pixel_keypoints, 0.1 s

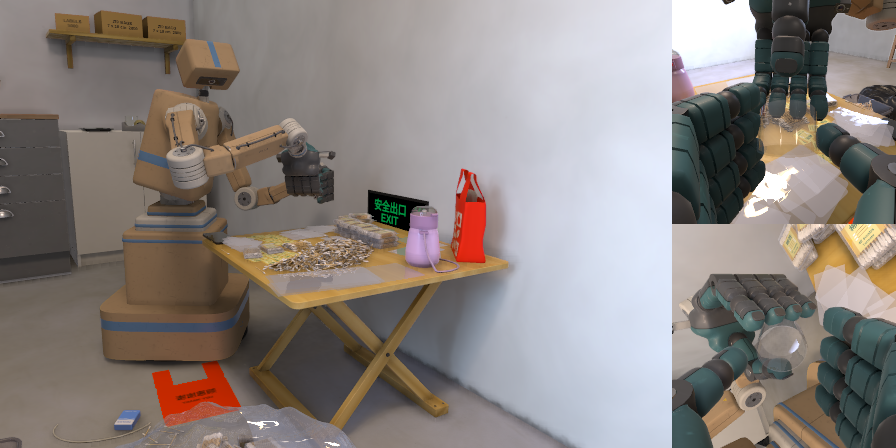R -96 -154 1775, 13 44 89, -6 90 -44, 69, tips 0 -49 180, 43 46 184, 14 46 184, -14 46 184, -43 46 184. L -87 -130 1844, -7 29 -95, -100 -2 7, 49, tips 0 43 180, 43 -32 184, 14 -32 184, -14 -32 184, -43 -32 184. Camera 883, 1 -98 -20

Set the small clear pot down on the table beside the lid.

R466406504473420502471448505t500500500i500500500m500501500r500501500l500500500 L479435500468445500483445500t500480496i500510498m500510498r500510498l500509498
